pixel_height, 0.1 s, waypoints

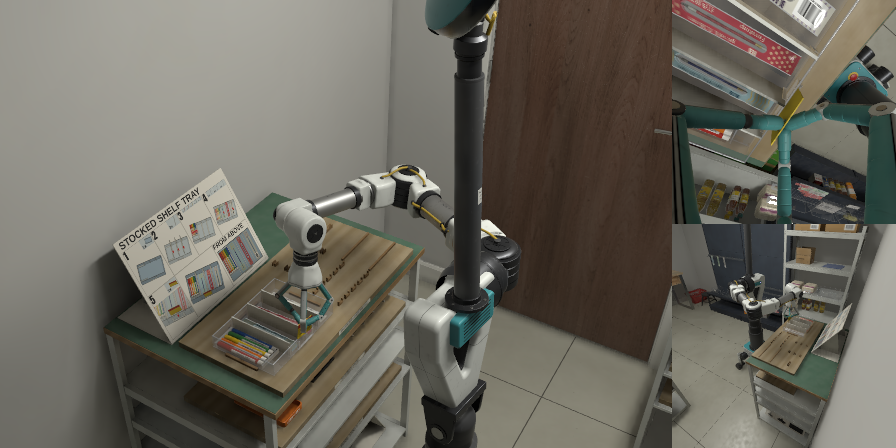R -85 1425 1506, -3 98 -18, 85 -6 -52, 1, tips 0 -7 167, 5 4 167, -6 4 167. Base. Camera 1491, 0 59 81, 100 0 0

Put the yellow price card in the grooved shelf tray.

R304333060509500494499t500502499i496497498m503498498 B500500500
